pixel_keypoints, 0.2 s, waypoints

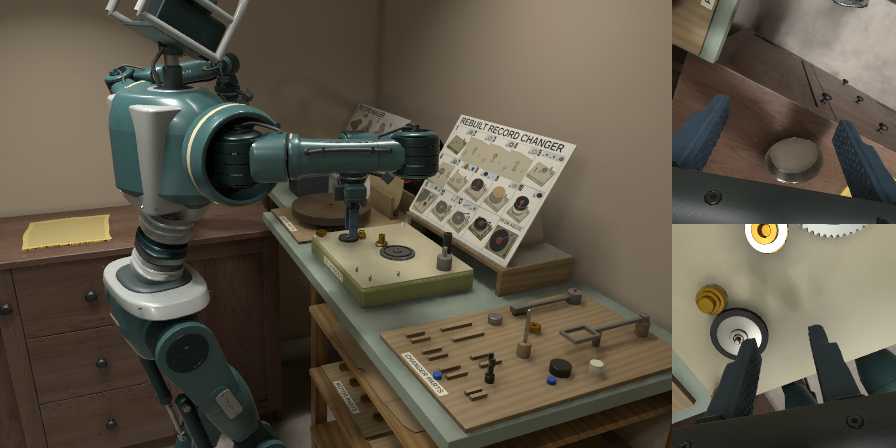R 38 11 1355, -1 94 35, 16 35 -92, 38. L -300 -235 1577, -1 94 35, -80 20 -56, 80. Base. Camera 583, 1 -94 -35

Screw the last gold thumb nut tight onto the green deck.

R535442473528508473538521474 L392311500
